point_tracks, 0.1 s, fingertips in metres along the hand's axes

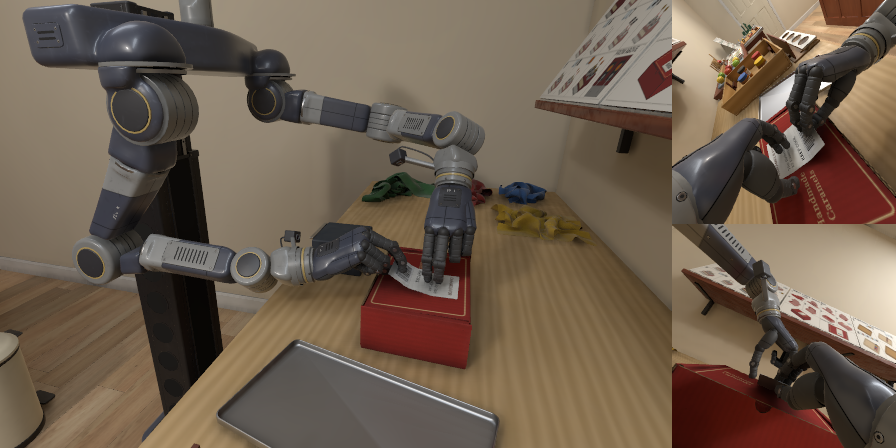R 102 72 625, 89 42 19, 46 -76 -46, 0, tips 14 42 124, 23 53 124, 6 54 125, -10 42 56, -22 42 51. L 168 74 631, 1 94 34, 32 -32 89, 43, tips 15 -18 124, 24 -76 125, 6 -76 126, -10 -40 66, -22 -39 60. Base. Camera 378, -1 -94 -34
0: (332.1, 236.3, 0.603)
1: (392.3, 270.2, 0.630)
2: (398.6, 261.8, 0.621)
3 thumb: (0.014, 0.042, 0.124)
4 index: (0.023, 0.053, 0.124)
5 middle: (0.006, 0.054, 0.125)
6 ring: (-0.010, 0.042, 0.056)
7 little: (-0.022, 0.042, 0.051)
10: (439.9, 198.3, 0.591)
11: (435.5, 258.7, 0.659)
12: (432.3, 274.7, 0.603)
13 thumb: (0.015, -0.018, 0.124)
14 index: (0.024, -0.076, 0.125)
15 middle: (0.006, -0.076, 0.126)
16 ring: (-0.010, -0.040, 0.066)
17 little: (-0.022, -0.039, 0.060)
base: (0.000, 0.000, 0.000)

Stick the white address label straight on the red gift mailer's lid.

0: (332.2, 236.3, 0.603)
1: (392.4, 270.3, 0.630)
2: (398.8, 261.9, 0.621)
3 thumb: (0.015, 0.051, 0.121)
4 index: (0.022, 0.048, 0.123)
5 middle: (0.005, 0.049, 0.123)
6 ring: (-0.010, 0.043, 0.056)
7 little: (-0.021, 0.041, 0.051)
10: (433.4, 202.9, 0.597)
11: (429.5, 262.2, 0.666)
12: (425.8, 278.4, 0.610)
14 index: (0.024, -0.075, 0.126)
17 little: (-0.021, -0.040, 0.060)
